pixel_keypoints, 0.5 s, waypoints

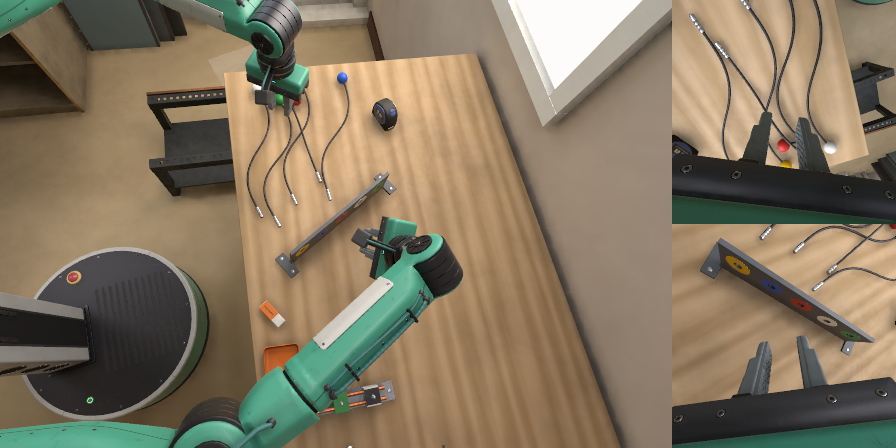R 64 35 738, -37 -13 92, 21 -98 -5, 28. L -121 -253 799, -10 32 94, -92 -39 3, 26. Camera 1655, 10 -32 -94

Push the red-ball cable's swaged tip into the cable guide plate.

R555559642521528608534502601 L476337575464384560483382570
